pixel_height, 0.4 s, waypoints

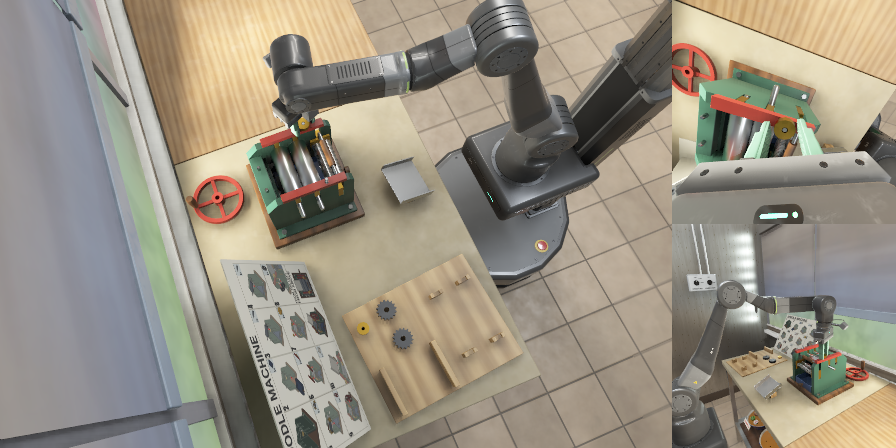R -106 941 556, 0 100 0, 71 0 71, 37. Base. Camera 1144, -3 95 31, 100 3 0

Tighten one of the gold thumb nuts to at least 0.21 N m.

R302123204500396500500 B500500500
